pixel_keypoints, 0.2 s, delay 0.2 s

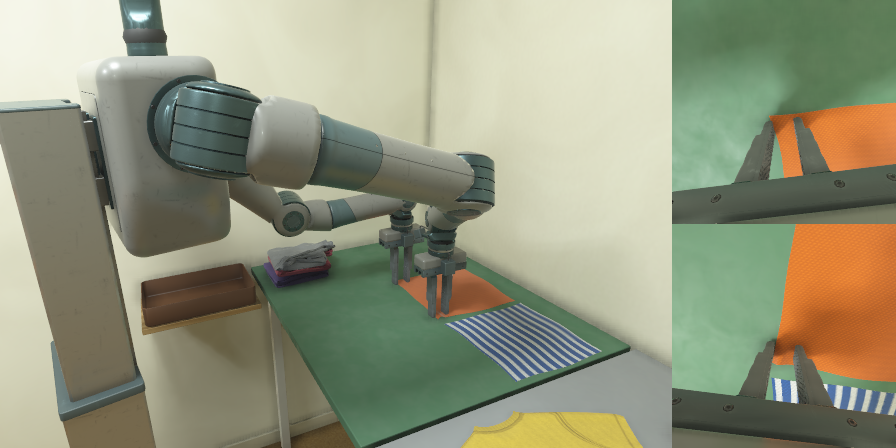R 273 230 1203, 4 94 33, 93 -15 33, 29. L 199 168 1388, 3 94 33, 93 -15 33, 29. Base. Camera 1414, -3 -94 -33

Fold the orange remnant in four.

R603567501595631502607626500 L565527501569580500558583502 B500500500
